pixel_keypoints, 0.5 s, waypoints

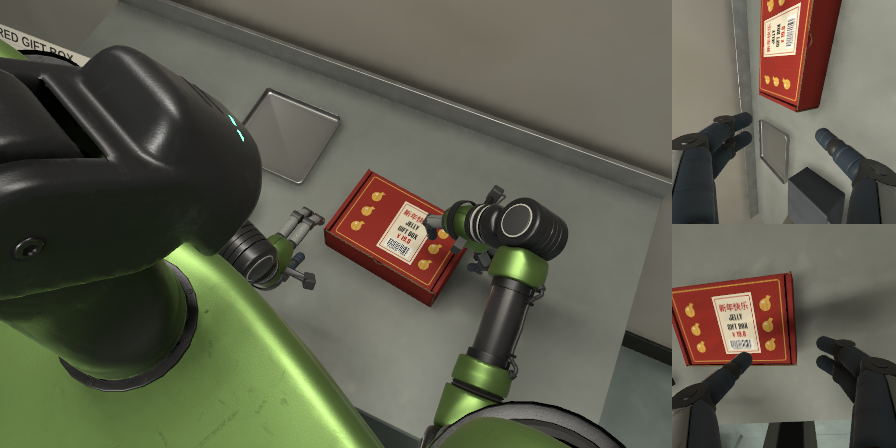R 208 41 1073, -3 31 95, 83 53 -15, 70, tips 0 -44 145, 12 43 147, -12 43 147. L -54 27 1095, 45 -31 84, -32 82 48, 69, tips 0 44 145, 12 -43 147, -12 -43 146. Base. Camera 1147, -2 -45 -89

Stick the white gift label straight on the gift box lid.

R643506489605516490647556492t500500500i500500500m500500500 L433557500462552501477488499t500500500i500500500m500499500 B500500500
